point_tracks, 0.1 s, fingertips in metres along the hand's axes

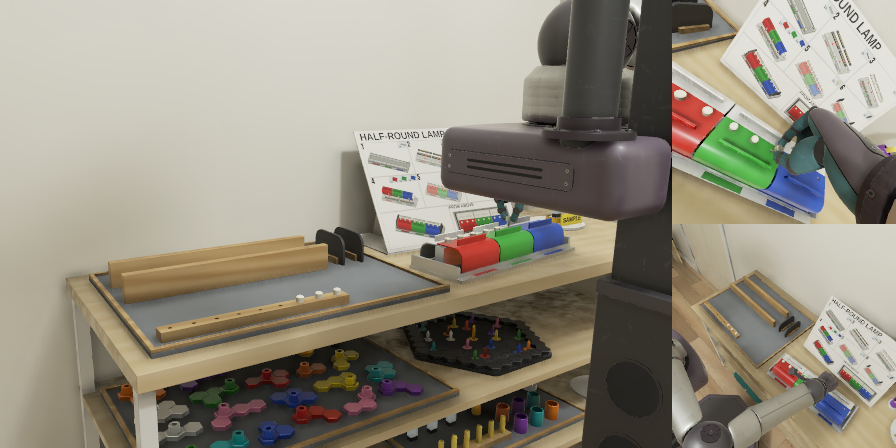R 383 -20 1367, -1 97 22, -64 -18 75, 1, tips 15 35 125, 16 58 126, 7 44 64, -10 41 57, -22 41 52. Base. Camera 369, 1 -98 -22
0: (511.8, 159.9, 1.341)
1: (511.8, 214.6, 1.359)
2: (503.7, 213.0, 1.375)
3 thumb: (0.015, 0.035, 0.125)
4 index: (0.016, 0.058, 0.126)
5 middle: (0.007, 0.044, 0.064)
6 ring: (-0.010, 0.041, 0.057)
7 little: (-0.022, 0.041, 0.052)
base: (0.000, 0.000, 0.000)

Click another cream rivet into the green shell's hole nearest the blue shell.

0: (512.0, 161.4, 1.342)
1: (511.6, 216.0, 1.361)
2: (503.9, 214.5, 1.376)
3 thumb: (0.016, 0.043, 0.122)
4 index: (0.017, 0.050, 0.123)
6 ring: (-0.010, 0.042, 0.057)
7 little: (-0.021, 0.041, 0.052)
